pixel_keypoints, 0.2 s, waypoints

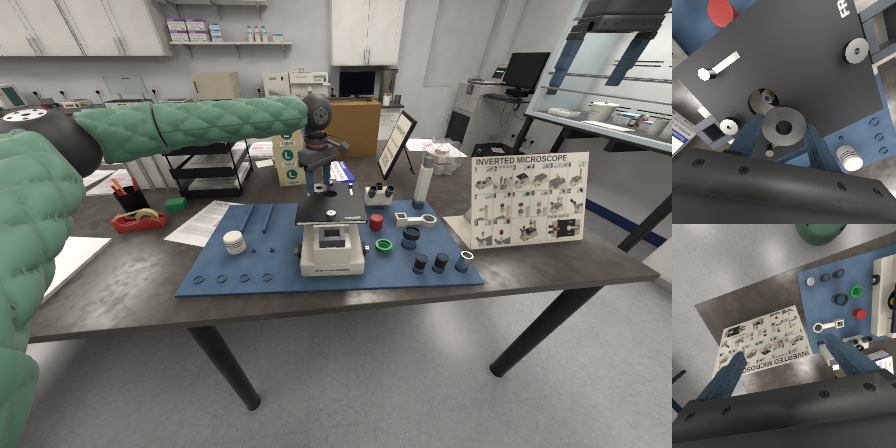R 509 -295 455, 0 80 60, -100 2 -2, 110. L -53 -118 701, 0 81 59, -66 44 -60, 57. Base. Head -1 36. Camera 1416, 0 -80 -60

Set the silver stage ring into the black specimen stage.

R794159500778283500716283500 L490384519484446523499435513 B500500500
